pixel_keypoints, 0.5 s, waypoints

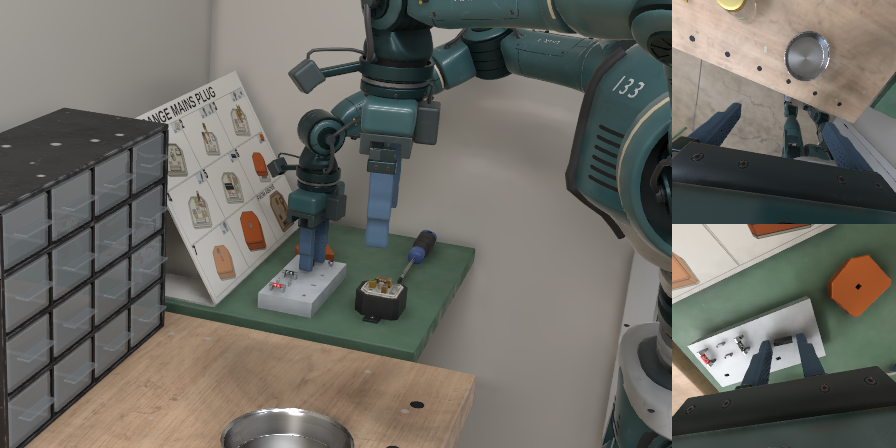R -37 55 1781, -7 94 34, 43 -28 86, 34. L 45 -10 1090, -7 94 34, 13 -33 94, 110. Base. Camera 694, 7 -94 -34

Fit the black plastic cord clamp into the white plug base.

R481440499470552503481542496 L556303500 B500500500
